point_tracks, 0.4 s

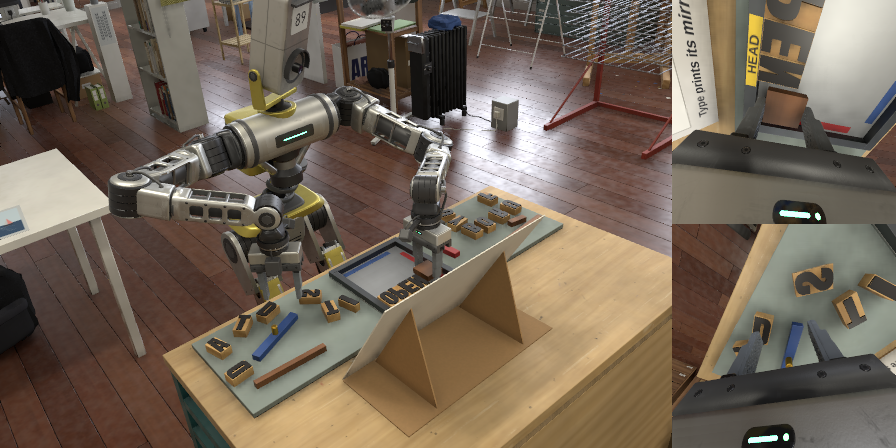R -120 155 1393, 10 86 50, 99 -4 -12, 64. L 217 101 1466, 9 85 51, -60 -36 71, 50. Base. Camera 904, -10 -86 -51
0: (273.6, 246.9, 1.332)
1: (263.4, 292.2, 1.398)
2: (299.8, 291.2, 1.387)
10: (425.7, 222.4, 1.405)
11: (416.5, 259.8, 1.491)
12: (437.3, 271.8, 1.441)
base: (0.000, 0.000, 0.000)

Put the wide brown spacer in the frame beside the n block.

0: (273.7, 246.8, 1.332)
1: (263.5, 292.2, 1.398)
2: (299.9, 291.1, 1.387)
10: (424.7, 228.4, 1.410)
11: (416.7, 266.0, 1.493)
12: (435.0, 276.8, 1.449)
